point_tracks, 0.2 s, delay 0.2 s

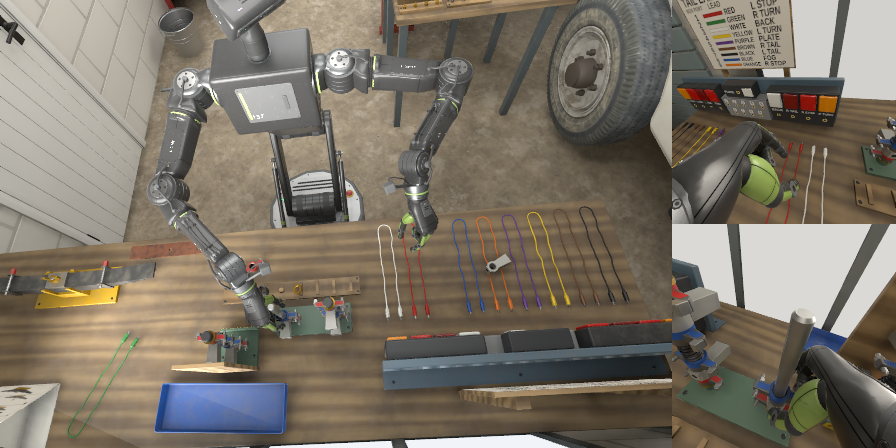R -159 269 1058, 53 32 78, 5 91 -41, 28, tips 14 17 124, 15 77 125, 6 43 73, -10 41 62, -22 40 56. L 200 48 1003, -26 63 73, -61 -70 38, 20, tips 15 -23 125, 16 -72 126, 6 -43 75, -10 -40 66, -21 -39 60. Base. Camera 1167, -11 -40 -91
0: (251.9, 309.0, 0.964)
1: (281.0, 306.3, 1.068)
2: (280.8, 322.9, 1.048)
3: (0.014, 0.017, 0.124)
4: (0.015, 0.077, 0.125)
5: (0.006, 0.043, 0.073)
6: (-0.010, 0.041, 0.062)
7: (-0.022, 0.040, 0.056)
10: (425.8, 212.3, 0.916)
11: (401.7, 235.3, 1.011)
12: (411.5, 245.5, 0.996)
13: (0.015, -0.023, 0.125)
14: (0.016, -0.072, 0.126)
15: (0.006, -0.043, 0.075)
16: (-0.010, -0.040, 0.066)
17: (-0.021, -0.039, 0.060)
base: (0.000, 0.000, 0.000)

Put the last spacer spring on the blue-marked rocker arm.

0: (234.7, 304.7, 0.947)
1: (265.7, 303.1, 1.051)
2: (265.6, 317.9, 1.033)
3: (0.016, 0.023, 0.124)
4: (0.016, 0.072, 0.125)
6: (-0.010, 0.040, 0.065)
7: (-0.021, 0.040, 0.059)
10: (425.9, 212.3, 0.916)
11: (401.8, 235.3, 1.011)
12: (411.6, 245.5, 0.996)
13: (0.015, -0.022, 0.125)
